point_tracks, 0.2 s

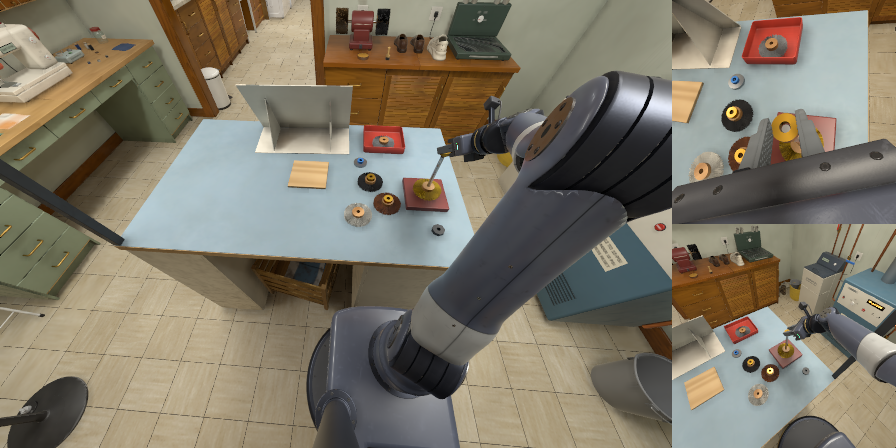R 334 -226 676, -23 -16 96, 95 -25 19, 29. Base. Head 4 56. Camera 1492, 0 -56 -83
0: (479.6, 140.3, 0.561)
1: (438.8, 149.6, 0.672)
2: (452.6, 146.5, 0.681)
base: (0.000, 0.000, 0.000)
head: (0.068, 0.978)

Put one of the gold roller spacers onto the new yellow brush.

0: (479.2, 140.9, 0.563)
1: (439.9, 149.8, 0.674)
2: (450.9, 147.3, 0.681)
head: (0.067, 0.976)
